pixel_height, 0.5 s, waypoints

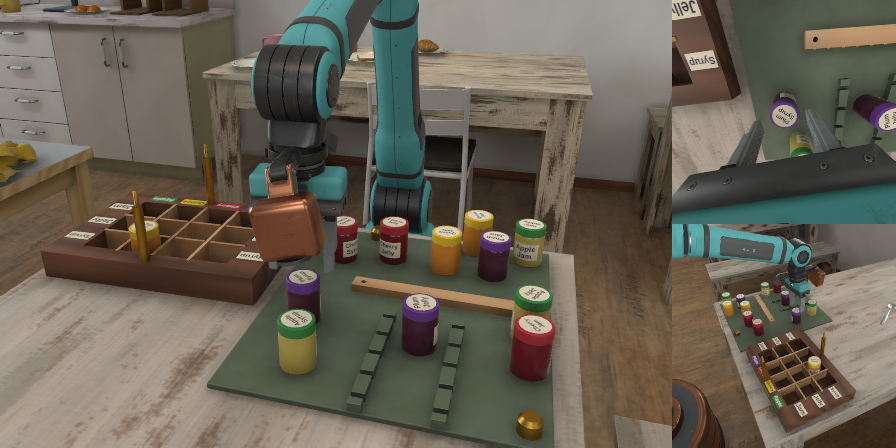R -47 369 694, 0 100 0, 99 0 -16, 60. Camera 467, 0 42 91, 100 1 0

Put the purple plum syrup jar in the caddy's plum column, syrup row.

R302281065
